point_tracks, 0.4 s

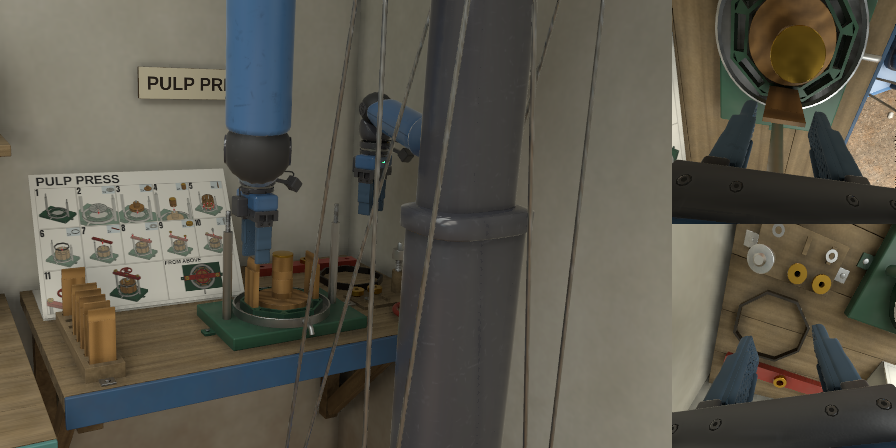R 80 -38 1617, -5 97 23, -50 17 -85, 54. L -156 57 1374, -5 97 22, 49 22 -84, 52. Base. Camera 1270, 5 -97 -23
0: (373.2, 154.3, 1.590)
1: (377.2, 204.0, 1.649)
2: (362.6, 208.9, 1.586)
10: (256.1, 191.7, 1.347)
11: (262.3, 257.0, 1.344)
12: (247.7, 247.7, 1.404)
base: (0.000, 0.000, 0.000)

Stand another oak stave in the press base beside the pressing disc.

0: (373.3, 154.3, 1.590)
1: (377.3, 204.0, 1.648)
2: (362.6, 208.9, 1.586)
10: (227.3, 173.0, 1.307)
11: (230.1, 238.1, 1.319)
12: (222.2, 233.5, 1.350)
